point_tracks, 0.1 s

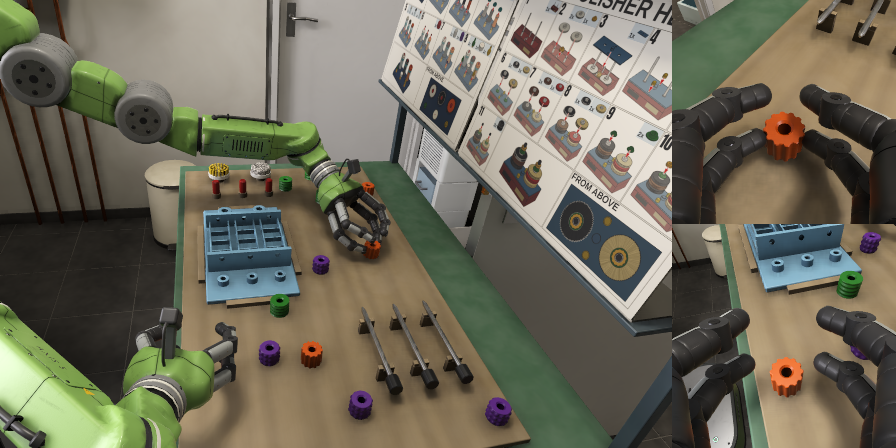R -185 156 635, -2 -16 99, 100 8 4, 44, tips 18 -30 147, 18 30 147, -18 30 147, -18 -30 147. L 72 28 933, 57 78 -26, -73 32 -61, 18, tips 18 18 146, 18 -16 145, -18 -20 147, -18 22 146. Base. Camera 582, 9 -83 -54
0: (166.6, 384.9, 0.517)
1: (171.5, 338.6, 0.634)
2: (220.1, 342.2, 0.637)
3: (0.018, -0.030, 0.147)
4: (0.018, 0.030, 0.147)
5: (-0.018, 0.030, 0.147)
6: (-0.018, -0.030, 0.147)
10: (336.8, 190.5, 0.964)
11: (365.0, 240.7, 0.921)
12: (378.2, 234.1, 0.944)
13: (0.018, 0.018, 0.146)
14: (0.018, -0.016, 0.145)
15: (-0.018, -0.020, 0.147)
16: (-0.018, 0.022, 0.146)
base: (0.000, 0.000, 0.000)

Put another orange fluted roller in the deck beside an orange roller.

0: (166.3, 385.1, 0.517)
1: (171.5, 338.8, 0.634)
2: (219.8, 342.3, 0.636)
10: (336.6, 178.5, 0.948)
11: (360.6, 233.1, 0.917)
12: (372.9, 227.7, 0.937)
13: (0.018, 0.016, 0.145)
14: (0.018, -0.013, 0.144)
15: (-0.018, -0.013, 0.144)
16: (-0.018, 0.014, 0.144)
